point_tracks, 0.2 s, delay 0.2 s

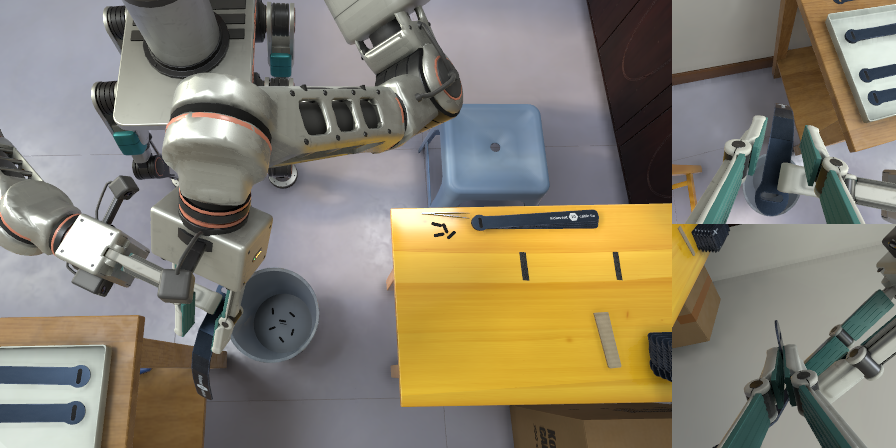R -160 95 592, 91 39 -12, 0 -30 -96, 2. L -154 121 553, -23 74 63, -91 -39 13, 36. Camera 1478, 0 -29 -96
0: (124.5, 260.6, 0.606)
1: (209.1, 300.7, 0.602)
2: (204.6, 298.2, 0.581)
10: (209.1, 254.5, 0.477)
11: (181.6, 316.5, 0.556)
12: (223.5, 336.6, 0.549)

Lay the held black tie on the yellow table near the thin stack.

0: (124.8, 260.6, 0.607)
1: (209.2, 300.6, 0.601)
2: (205.1, 298.4, 0.582)
10: (211.2, 257.1, 0.487)
11: (183.8, 317.4, 0.566)
12: (224.9, 337.3, 0.559)
